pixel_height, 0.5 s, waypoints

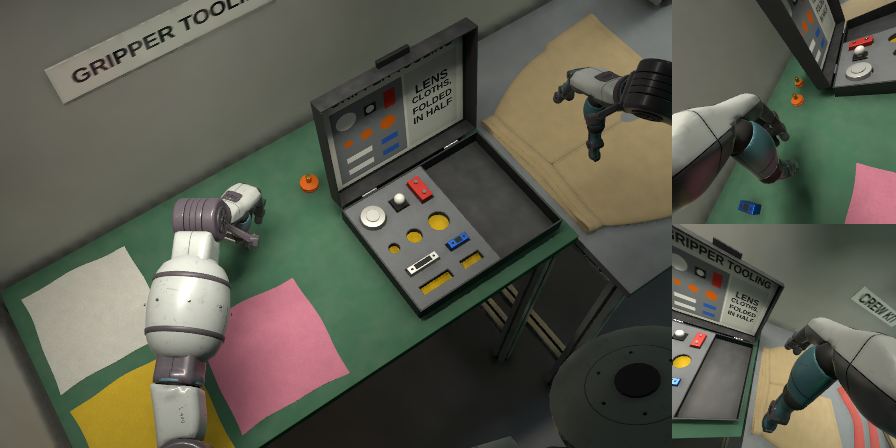R 416 1162 867, 0 100 0, -27 0 96, 119, tips 21 -14 152, 30 130 154, 6 130 155. L -243 1388 777, 0 100 0, -27 0 -96, 37, tips 21 -29 153, 30 -87 155, 6 -87 155. Base. Camera 1490, -4 87 49, 100 4 0

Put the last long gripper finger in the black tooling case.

R578122328 L231227070500512501499t500500500i500500500m500500500 B500500500
